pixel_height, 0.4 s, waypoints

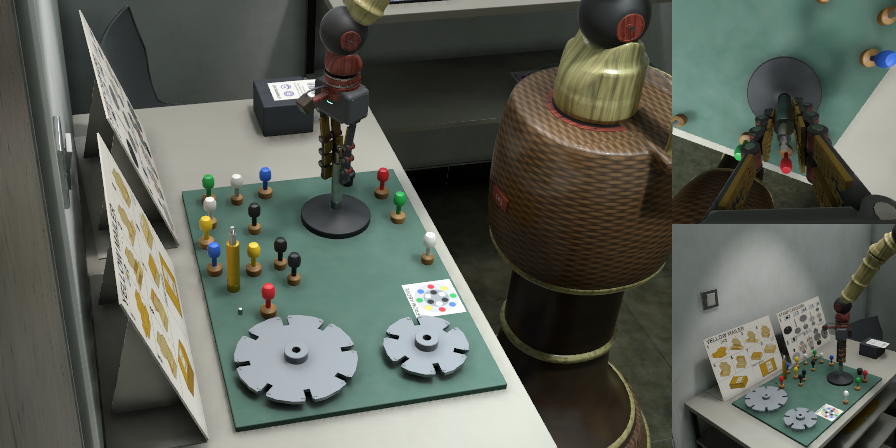R 47 1024 1546, 1 100 0, -67 1 74, 21. Base. Camera 1146, 3 60 80, 100 -4 0

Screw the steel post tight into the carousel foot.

R336168123500529501515 B500500500
